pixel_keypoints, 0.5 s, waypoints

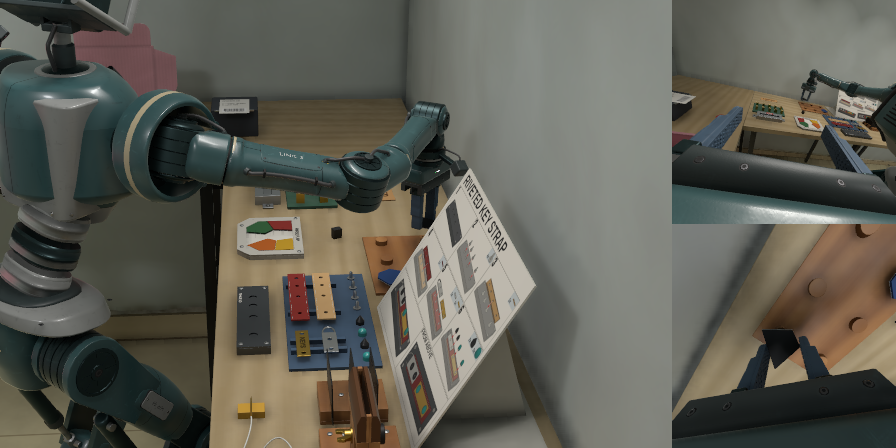R 174 -11 2014, -2 91 41, -58 33 -75, 42. L -587 -312 2169, 100 9 -2, -6 38 -92, 110. Base. Camera 882, 1 -91 -41

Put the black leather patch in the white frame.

R555380491563452496557472496
